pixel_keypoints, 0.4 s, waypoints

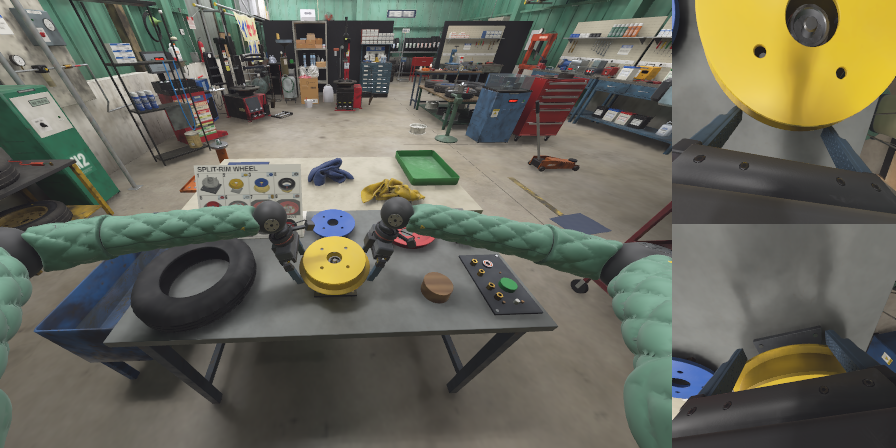R 105 127 736, -30 75 59, 5 63 -78, 110. L -115 133 728, 30 73 62, 5 63 -77, 110. Base. Camera 1427, 0 -77 -63

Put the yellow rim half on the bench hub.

R545518496527535498532581498 L449523499464585498466539498 B500500500
